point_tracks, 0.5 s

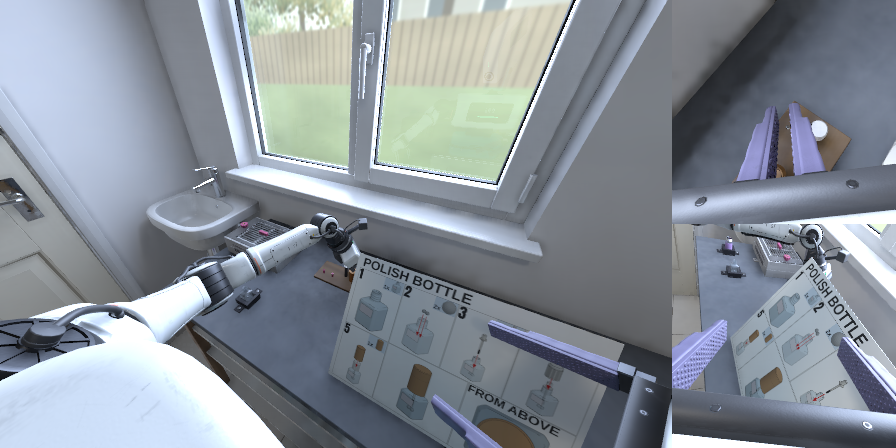R 181 187 292, -50 -4 87, 78 -47 42, 128. L 119 158 741, 58 59 56, 24 53 -81, 14. Base. Camera 592, 0 -84 -55
0: (621.2, 451.6, 0.188)
1: (441.1, 413.1, 0.261)
2: (500.3, 328.5, 0.324)
10: (351.3, 251.8, 0.673)
11: (372.8, 274.3, 0.727)
12: (369.1, 267.1, 0.754)
base: (0.000, 0.000, 0.000)

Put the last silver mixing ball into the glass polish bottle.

0: (621.2, 451.5, 0.188)
1: (441.1, 413.0, 0.261)
2: (500.3, 328.4, 0.324)
10: (350.8, 259.0, 0.690)
11: (371.8, 280.5, 0.743)
12: (368.2, 273.2, 0.770)
